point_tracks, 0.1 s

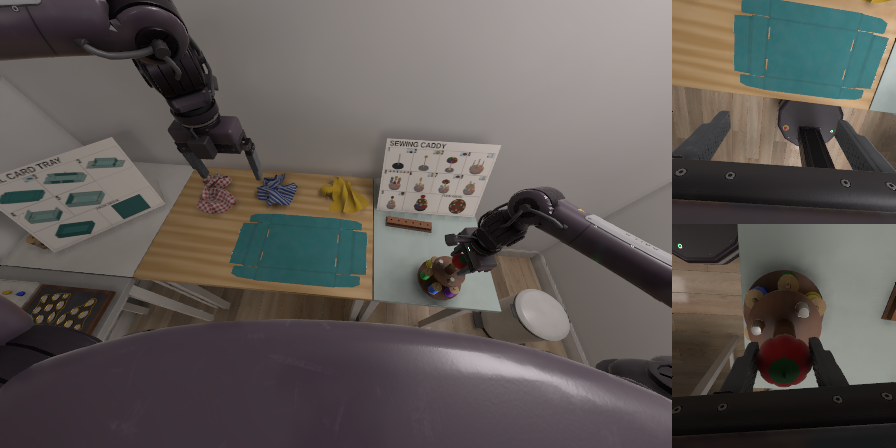R 368 117 672, 0 52 85, -4 -85 52, 50. L -229 -112 488, 0 52 85, 100 4 -3, 110. Base. Camera 821, 0 -52 -85
0: (479.9, 244.5, 0.570)
1: (461.6, 273.4, 0.654)
2: (453.9, 251.2, 0.691)
10: (201.8, 121.6, 0.385)
11: (259.3, 172.7, 0.486)
12: (200.4, 170.7, 0.489)
base: (0.000, 0.000, 0.000)

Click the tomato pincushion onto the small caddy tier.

0: (479.7, 244.0, 0.571)
1: (464.4, 270.5, 0.658)
2: (450.9, 253.1, 0.687)
10: (201.9, 121.5, 0.386)
11: (259.4, 172.6, 0.486)
12: (200.5, 170.6, 0.490)
